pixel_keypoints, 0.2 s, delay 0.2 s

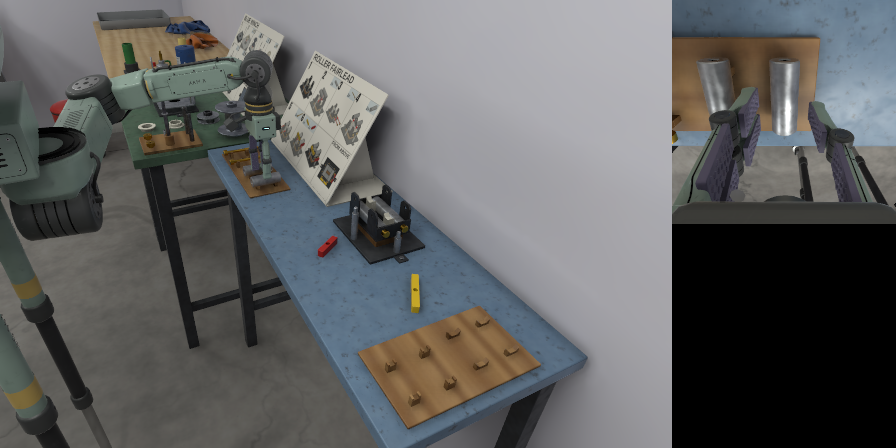R -185 -144 1165, -3 83 56, 44 52 -73, 44. Base. Camera 603, 3 -83 -56

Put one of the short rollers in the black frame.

R426361513426421504431431521 B500500500
